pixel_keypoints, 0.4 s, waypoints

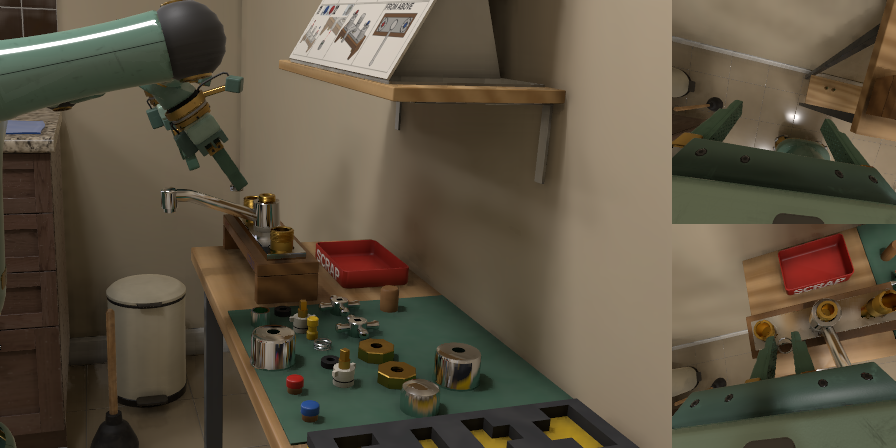R -161 -73 1234, 51 78 37, 29 25 -92, 22. L -290 -131 1492, 29 90 34, 30 25 -92, 110. Base. Camera 385, 4 -97 -25

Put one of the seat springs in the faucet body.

R358351528398435520399440537 L331314500 B500500500
